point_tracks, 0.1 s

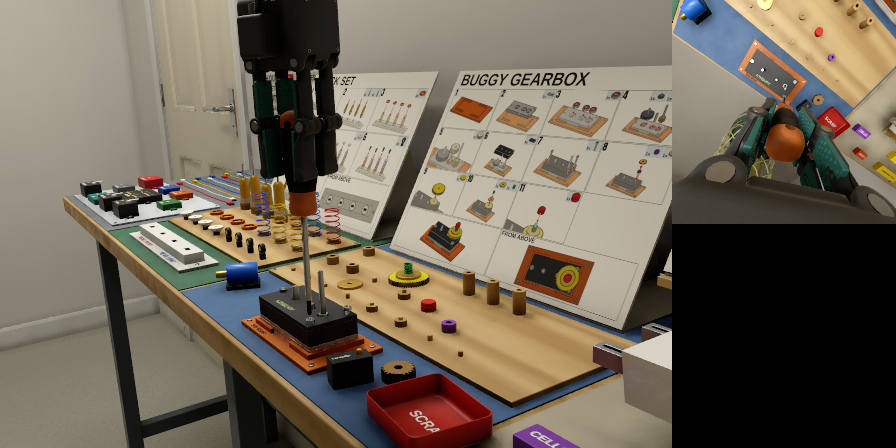R -36 -64 645, 6 97 24, 77 11 -63, 30. Camera 291, -6 -97 -24
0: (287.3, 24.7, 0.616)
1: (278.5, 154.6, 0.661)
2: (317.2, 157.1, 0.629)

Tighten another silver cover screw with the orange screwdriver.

0: (287.2, 25.5, 0.616)
1: (276.9, 156.9, 0.651)
2: (317.5, 156.2, 0.639)
